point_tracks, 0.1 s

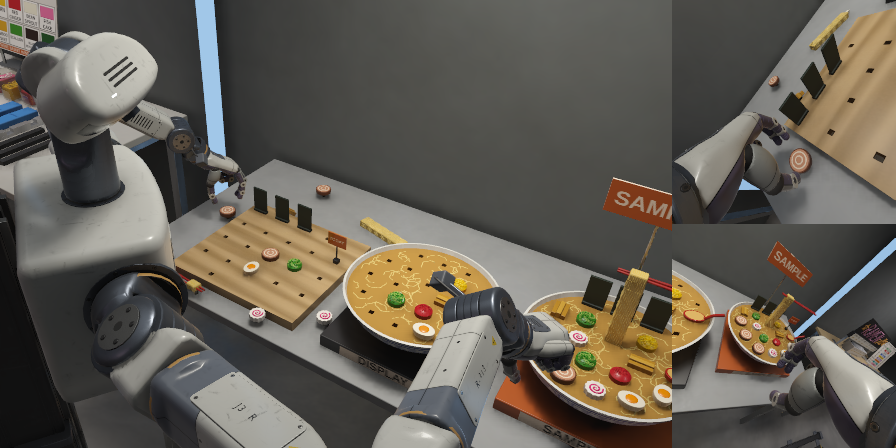R 285 210 883, 15 75 64, 85 -43 30, 35, tips 15 22 125, 24 71 125, 7 71 125, -10 40 66, -22 39 60. L -291 -74 1592, -3 83 56, -86 26 -44, 52, tips 15 -13 124, 24 -80 126, 6 -80 125, -10 -40 66, -22 -40 59. Base. Camera 888, 3 -83 -56
0: (532.7, 311.9, 0.807)
1: (513.6, 374.7, 0.875)
2: (541.6, 356.2, 0.892)
3: (0.015, 0.022, 0.125)
4: (0.024, 0.071, 0.125)
5: (0.007, 0.071, 0.125)
6: (-0.010, 0.040, 0.066)
7: (-0.022, 0.039, 0.060)
10: (222.5, 154.8, 1.525)
11: (213.0, 198.4, 1.576)
12: (238.2, 191.8, 1.608)
13: (0.015, -0.013, 0.124)
14: (0.024, -0.080, 0.126)
15: (0.006, -0.080, 0.125)
16: (-0.010, -0.040, 0.066)
17: (-0.022, -0.040, 0.059)
base: (0.000, 0.000, 0.000)

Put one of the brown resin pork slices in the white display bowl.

0: (532.7, 311.7, 0.807)
1: (513.6, 374.6, 0.875)
2: (541.6, 356.0, 0.892)
3: (0.015, 0.021, 0.125)
6: (-0.010, 0.040, 0.065)
7: (-0.021, 0.039, 0.059)
10: (222.7, 161.7, 1.534)
11: (213.1, 204.6, 1.586)
12: (238.5, 197.9, 1.618)
13: (0.015, -0.014, 0.124)
14: (0.024, -0.081, 0.126)
16: (-0.010, -0.040, 0.065)
